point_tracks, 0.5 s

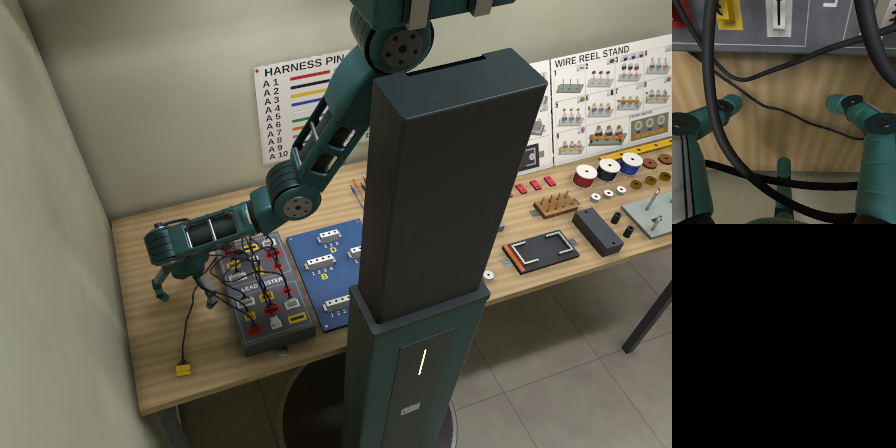R -324 146 1320, -6 67 74, -15 72 -67, 100, tips 0 -59 152, 51 29 153, -50 29 153. Base. Camera 1924, 2 -67 -75
0: (183.7, 254.2, 1.231)
1: (198.7, 267.4, 1.360)
2: (181.8, 310.2, 1.279)
3: (0.000, -0.059, 0.152)
4: (0.051, 0.029, 0.153)
5: (-0.050, 0.029, 0.153)
base: (0.000, 0.000, 0.000)

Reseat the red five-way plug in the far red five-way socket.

0: (183.0, 252.5, 1.228)
1: (200.6, 261.1, 1.367)
2: (179.7, 314.0, 1.267)
3: (0.000, -0.075, 0.152)
4: (0.065, 0.038, 0.152)
5: (-0.062, 0.036, 0.153)
